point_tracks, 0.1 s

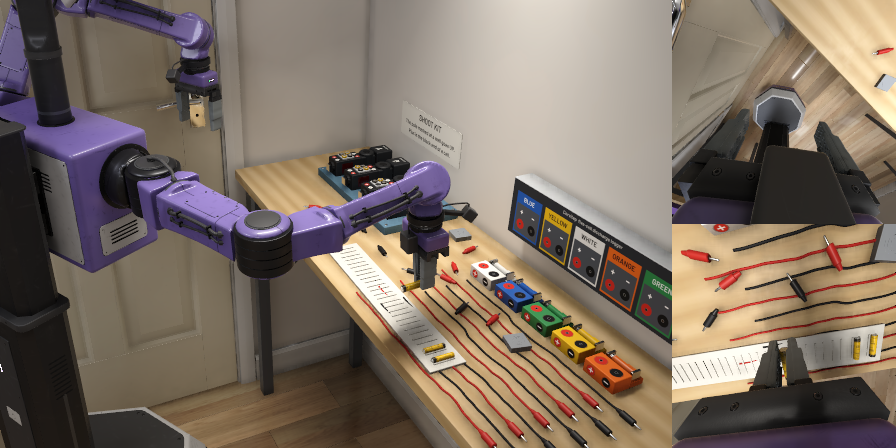R 173 108 1378, 5 87 50, 41 43 -80, 13. L -328 -251 1701, -2 88 48, 81 29 -50, 94. Base. Camera 823, 1 -88 -48
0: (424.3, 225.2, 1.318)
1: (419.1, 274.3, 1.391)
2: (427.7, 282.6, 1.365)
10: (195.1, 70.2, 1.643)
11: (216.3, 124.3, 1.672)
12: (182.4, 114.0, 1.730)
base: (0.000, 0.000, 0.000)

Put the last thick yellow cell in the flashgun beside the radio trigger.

0: (405.8, 195.8, 1.377)
1: (412.4, 241.9, 1.451)
2: (417.3, 246.5, 1.436)
10: (195.0, 70.2, 1.643)
11: (216.2, 124.2, 1.672)
12: (182.3, 114.0, 1.730)
